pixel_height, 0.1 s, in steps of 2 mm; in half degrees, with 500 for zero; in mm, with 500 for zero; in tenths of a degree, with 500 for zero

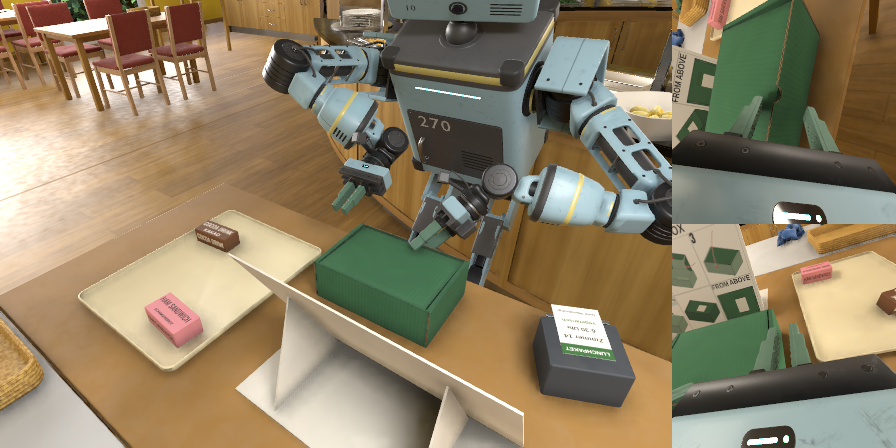R -3 495 833, -58 36 -74, -78 2 62, 15. L 166 563 766, -75 64 -18, 44 68 58, 57. Base. Camera 1419, -2 54 84, 100 3 0

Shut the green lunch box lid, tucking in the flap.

R341205462500500500500 L420248426501500499499 B500500500
